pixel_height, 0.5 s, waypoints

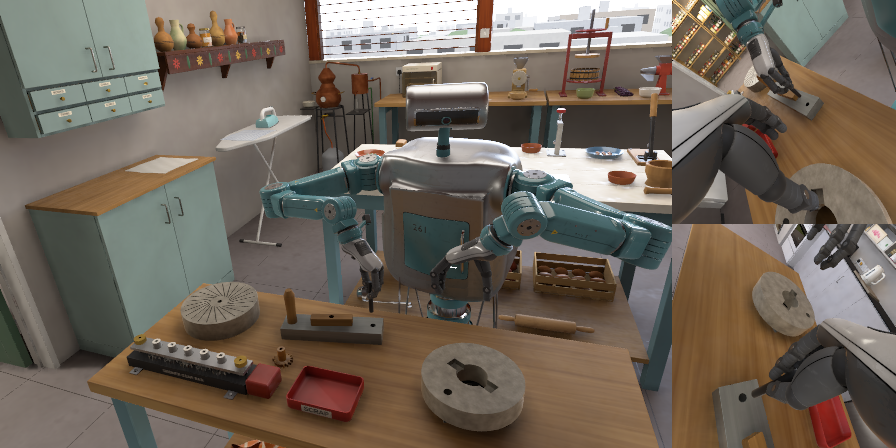R 47 616 971, 0 100 0, 53 0 -85, 4, tips 15 37 124, 22 54 126, 4 56 126. L 237 532 818, 0 100 0, 88 0 -47, 82, tips 15 2 125, 21 -96 125, 4 -96 125. Base. Camera 756, -3 40 92, 100 7 0

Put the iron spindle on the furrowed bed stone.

R341262215500507501496t501505499i500496499m500498499 L463290224500500500501t500500500i500500500m500500500 B500500500
